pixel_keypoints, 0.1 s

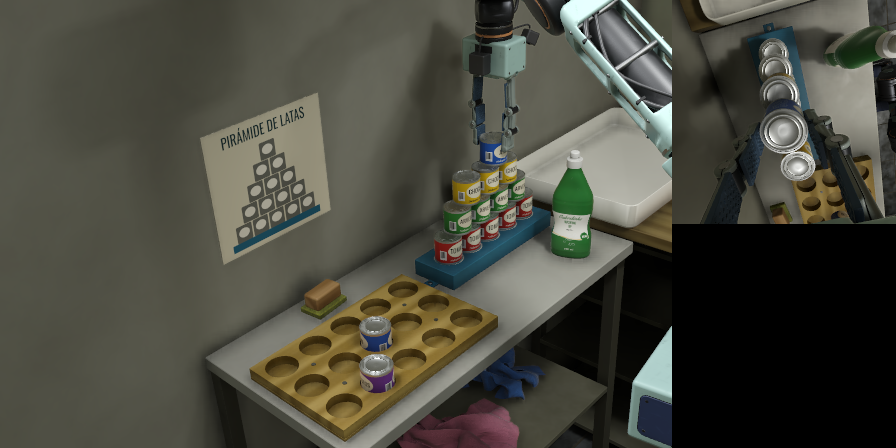R 287 -162 1466, 9 88 47, 70 28 -66, 49. Camera 795, -9 -88 -47

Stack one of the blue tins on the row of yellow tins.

R655273500636360504675375496
